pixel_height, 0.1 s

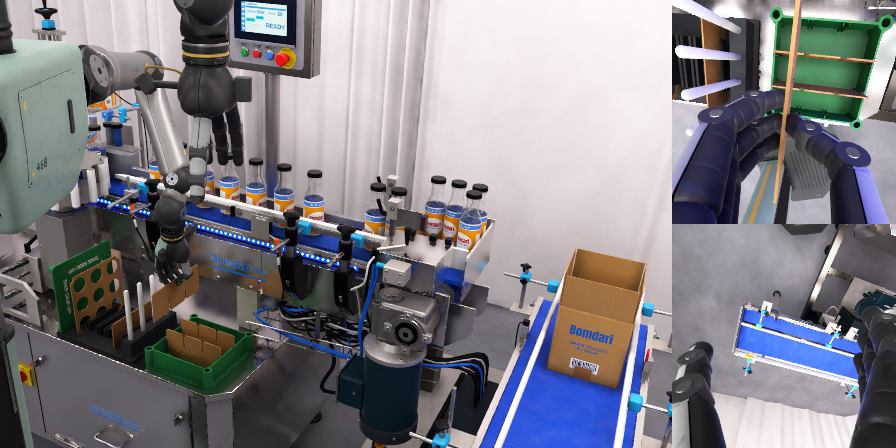R -160 307 857, 0 100 0, 6 0 100, 126, tips 0 -75 145, 23 74 147, 0 74 147, -23 74 147. L -402 880 1579, -5 97 23, 89 15 -42, 0, tips 0 8 144, 23 -6 146, 0 -7 146, -23 -7 146. Base. Camera 1146, 2 40 91, 100 -4 0

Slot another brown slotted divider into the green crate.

R210170840500500500500 L189291231502500498500t500480487i500512495m500512495r500512494 B500500500
